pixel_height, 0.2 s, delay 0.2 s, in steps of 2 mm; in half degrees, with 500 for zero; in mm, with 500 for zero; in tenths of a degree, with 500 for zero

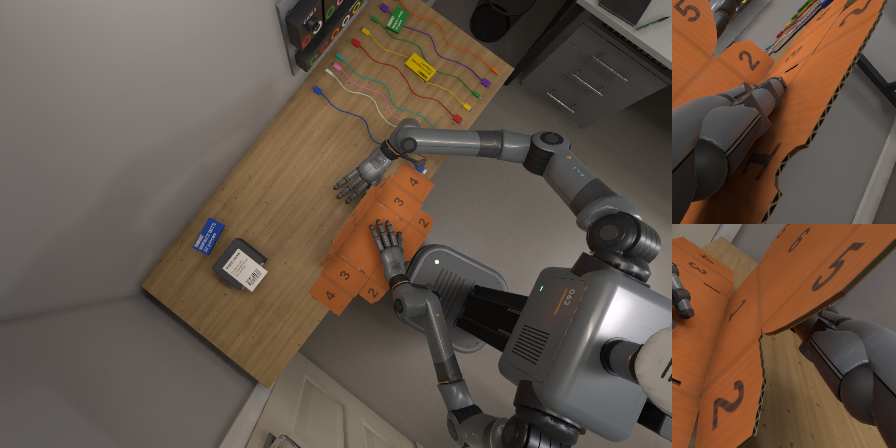R 91 1214 226, -27 94 -23, -73 -35 -59, 29, tips 60 103 74, 33 143 96, 6 153 101, -22 144 97. L 168 1292 19, -22 92 32, 21 37 -90, 28, tips 58 -103 74, 33 -142 97, 6 -152 102, -22 -144 97. Base. Camera 2068, 0 100 8, 100 0 0

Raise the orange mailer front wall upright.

R364179426500500500499t499501500i500499501m500499501r500499501 L384250382493500500485t501500500i498513513m500500500r500500500 B500500500
